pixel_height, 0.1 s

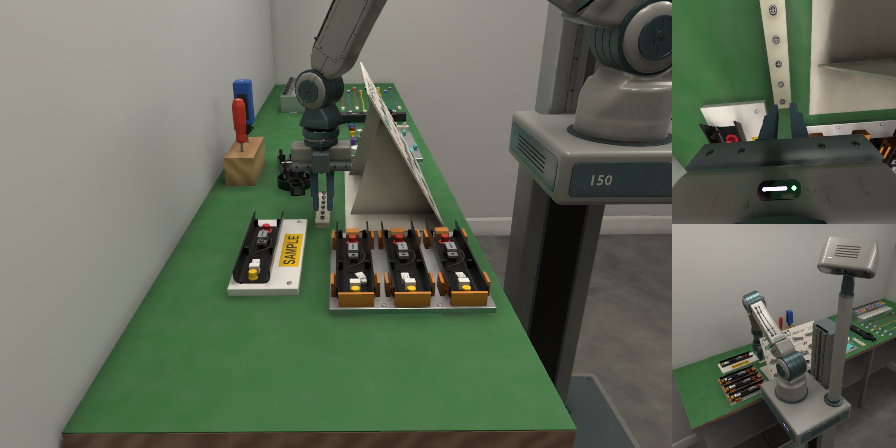R -31 398 1002, 0 100 0, 100 0 0, 16. Base. Camera 446, -1 40 91, 100 1 0

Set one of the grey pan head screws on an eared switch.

R322206042 B500500500
